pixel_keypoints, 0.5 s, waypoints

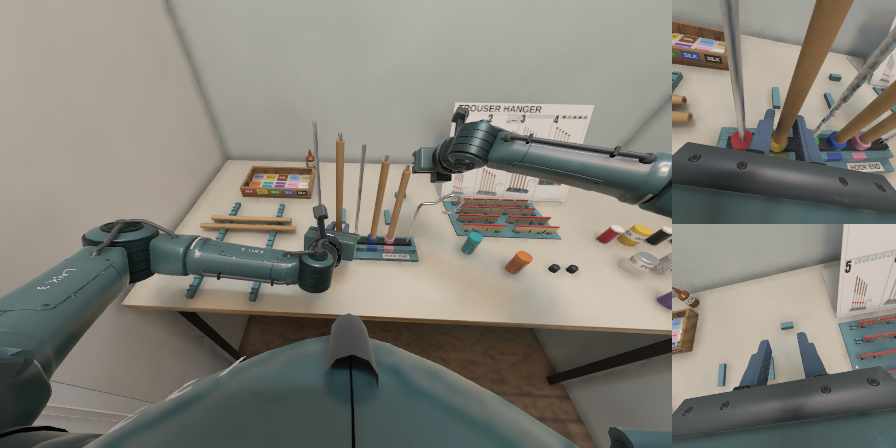R 228 -142 580, 1 -6 100, 100 0 -1, 35. L 10 9 584, 22 -36 91, 97 16 -17, 25. Base. Head 3 46. Camera 1283, 0 -70 -72

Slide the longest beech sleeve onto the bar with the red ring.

R609401500 L481551392502521422483520422 B500500500 E501500
